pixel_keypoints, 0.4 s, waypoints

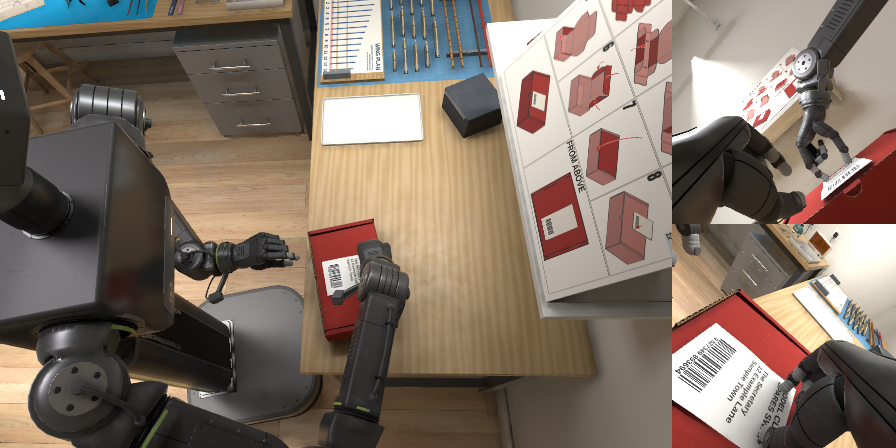R 68 91 884, 10 42 90, -14 -89 43, 22, tips 11 16 104, 11 65 105, 6 36 63, -8 34 55, -18 33 50. L -93 76 878, 89 15 44, -46 43 78, 9, tips 12 -24 105, 13 -55 105, 6 -37 62, -9 -34 55, -18 -32 50. Base. Camera 1723, -10 -43 -90

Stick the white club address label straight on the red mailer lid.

R510539511515582510513558508t503501501i501501500m500500500r500500500l500500500 L389489515440515521447508516t500500500i500499501m500500500r500500500l500500499 B500500500
